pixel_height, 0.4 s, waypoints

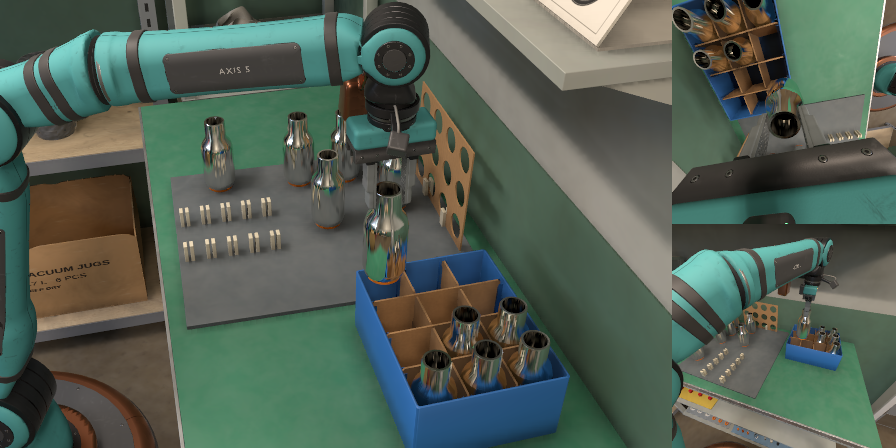R 73 625 922, 0 100 1, -97 0 -26, 40. Base. Camera 937, 0 59 81, 100 0 0

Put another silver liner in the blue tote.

R425259275499500500490 B500500500
